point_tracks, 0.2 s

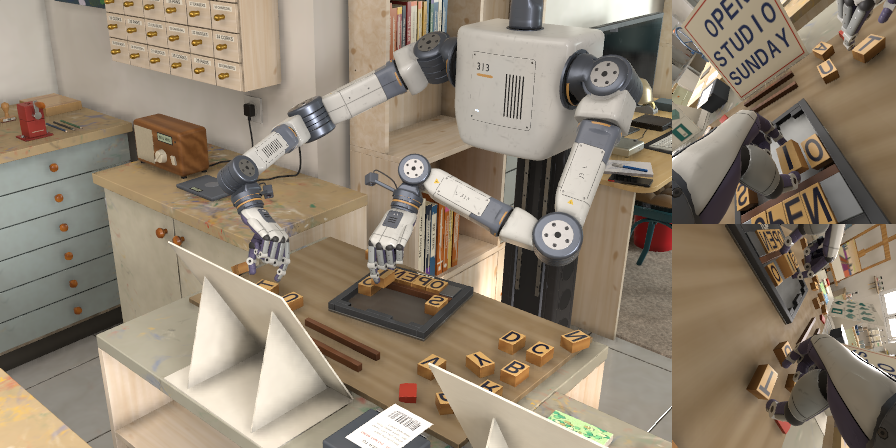R -152 104 1699, -17 98 6, 86 18 -48, 33, tips 15 14 124, 15 80 125, 6 43 74, -10 41 66, -22 39 59. L 102 103 1669, 2 92 39, 57 -33 75, 25, tips 15 -19 124, 15 -74 125, 7 -45 62, -11 -42 56, -22 -42 51. Base. Camera 825, -2 -92 -39
0: (274.0, 216.7, 1.691)
1: (254.8, 268.6, 1.711)
2: (274.7, 273.7, 1.686)
3: (0.015, 0.014, 0.124)
4: (0.015, 0.080, 0.125)
5: (0.006, 0.043, 0.074)
6: (-0.010, 0.041, 0.066)
7: (-0.022, 0.039, 0.059)
10: (383.2, 219.5, 1.622)
11: (388.3, 267.5, 1.686)
12: (377.2, 275.5, 1.652)
13: (0.015, -0.019, 0.124)
14: (0.015, -0.074, 0.125)
15: (0.007, -0.045, 0.062)
16: (-0.011, -0.042, 0.056)
17: (-0.022, -0.042, 0.051)
base: (0.000, 0.000, 0.000)

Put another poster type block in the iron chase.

0: (274.8, 222.4, 1.695)
1: (255.4, 273.9, 1.716)
2: (275.3, 279.4, 1.691)
4: (0.015, 0.079, 0.125)
6: (-0.010, 0.041, 0.065)
7: (-0.021, 0.039, 0.059)
10: (383.5, 222.5, 1.626)
11: (386.7, 272.0, 1.682)
12: (379.6, 277.2, 1.660)
13: (0.017, -0.038, 0.120)
14: (0.017, -0.056, 0.122)
16: (-0.011, -0.043, 0.056)
17: (-0.021, -0.041, 0.052)
